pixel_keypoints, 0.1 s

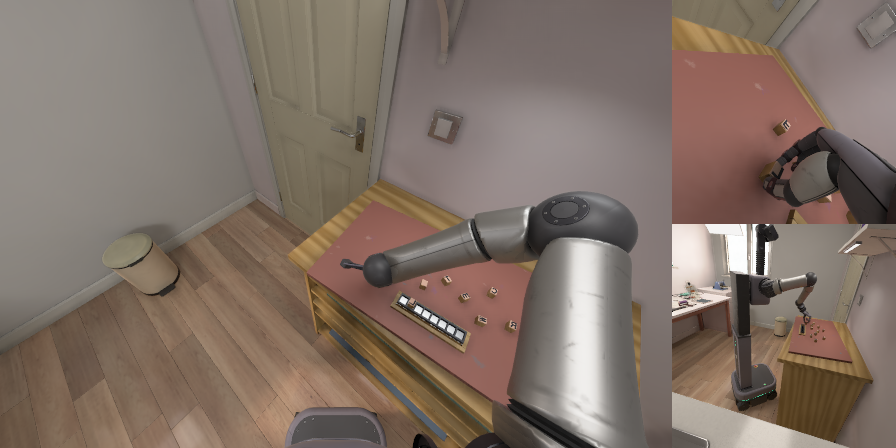R 136 148 670, 0 67 74, 58 -61 55, 8, tips 13 24 104, 13 53 105, 5 37 61, -8 33 55. Base. Head 0 48. Camera 1488, 0 -67 -74

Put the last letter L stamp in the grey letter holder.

R554539500545579503548572496t500506498i501494498m501500497r500500497 B500500500
